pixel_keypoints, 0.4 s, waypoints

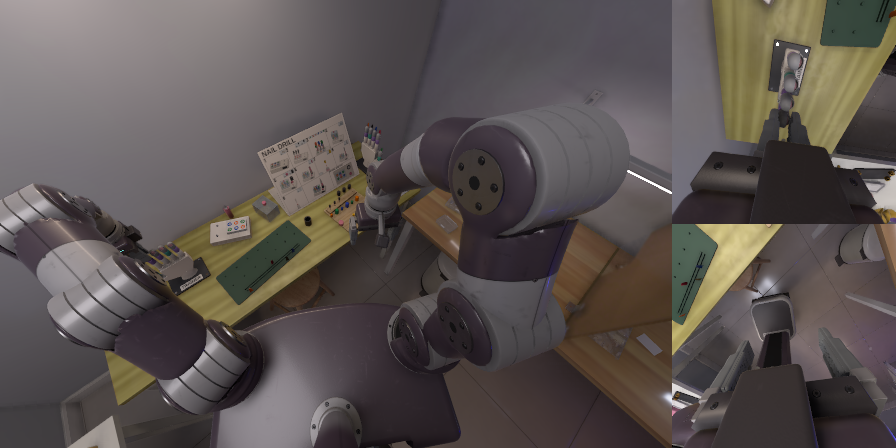R 96 33 647, 0 54 84, 99 -12 8, 94. L -589 97 741, -1 54 84, 62 66 -42, 17. Base. Camera 1677, 0 -54 -84

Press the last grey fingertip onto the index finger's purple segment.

R542477500 L284524525313554527312548517 B500500499
